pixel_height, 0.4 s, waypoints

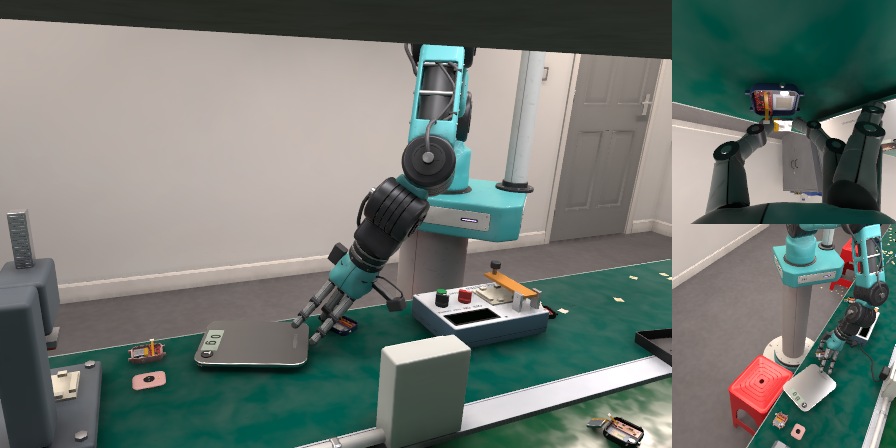R 6 390 750, -39 89 25, -53 0 -85, 18, tips 0 -18 122, 19 81 113, 0 15 123, -19 81 113. Camera 416, 1 30 96, 100 -3 0

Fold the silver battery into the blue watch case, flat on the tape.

R330313027500500501504t500497500i500502498m500502500r500502498
